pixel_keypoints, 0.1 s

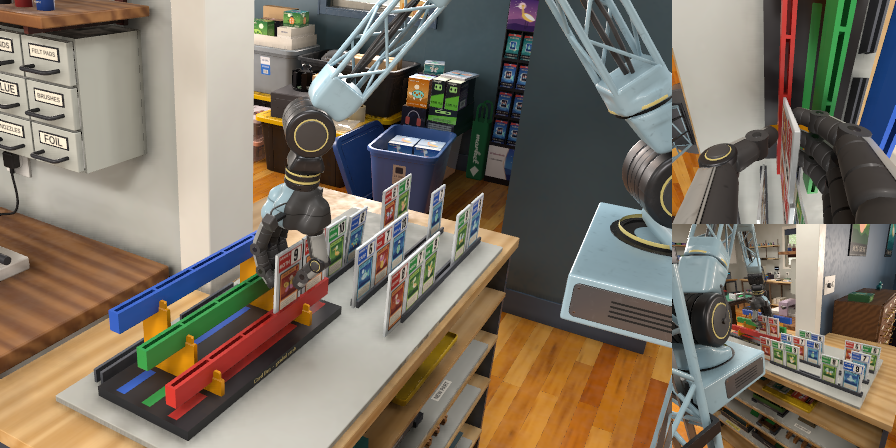R -81 89 1254, -13 89 44, -84 -34 42, 14, tips 0 -20 176, 30 18 178, 0 17 178, -30 18 178. Base. Camera 743, 5 -91 -40

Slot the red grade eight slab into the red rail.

R459482501459576502446566500t500500500i500500500m500500500r500500500 B500500500
